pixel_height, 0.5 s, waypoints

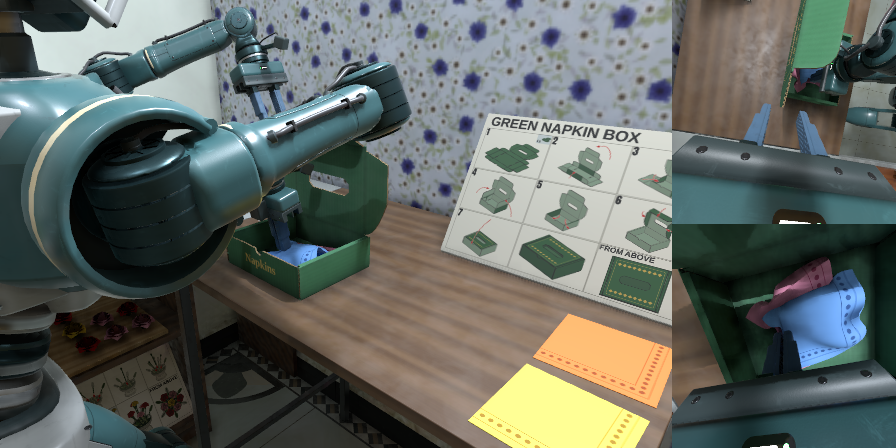R -109 383 872, 16 98 14, 72 -1 -70, 2. L -133 169 1030, 32 90 -31, -71 1 -71, 37. Base. Camera 421, 0 37 93, 100 1 0

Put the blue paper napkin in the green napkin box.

R281243034500500500501 L273120252
